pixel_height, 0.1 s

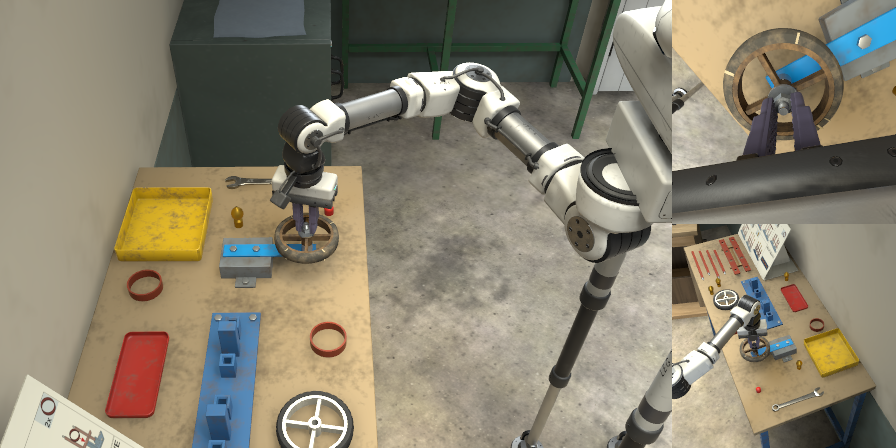R -56 907 938, 0 100 1, -97 0 25, 16. Base. Camera 1013, 0 69 72, 100 0 0

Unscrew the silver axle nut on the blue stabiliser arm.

R305225106500443500484 B500500500
